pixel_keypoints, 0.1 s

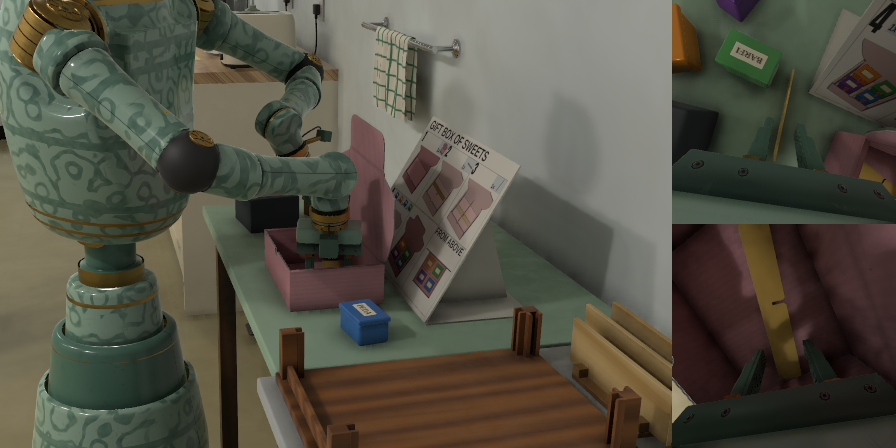R -13 109 1690, -2 90 43, 100 3 -2, 52. L -35 -24 1950, 37 82 44, 42 28 -86, 30. Base. Camera 1412, 1 -95 -30

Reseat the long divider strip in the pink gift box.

R493505501472595501512597501 L460407500487486500477476500 B500500500
